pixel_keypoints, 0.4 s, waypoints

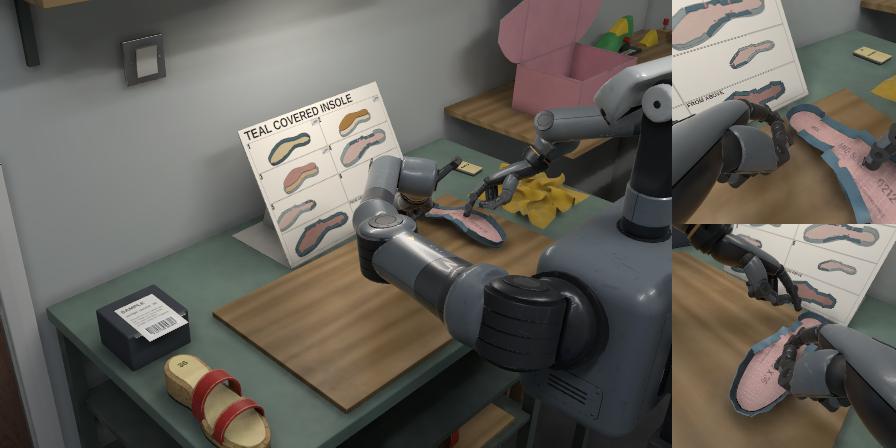R 350 -14 1693, -15 99 4, -89 -15 42, 0, tips 35 77 94, 30 110 120, 6 40 64, -13 38 59. L 198 -5 1697, 44 67 60, 55 32 -77, 0, tips 35 -78 95, 30 -110 121, 6 -40 65, -13 -38 59. Base. Camera 887, 1 -87 -50

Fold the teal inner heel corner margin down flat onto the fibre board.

R666411502664494502655492502t500500500i499494502m500500500r500500500 L576440511599498511593494511t500500500i500500500m500501500r500500500 B500500500
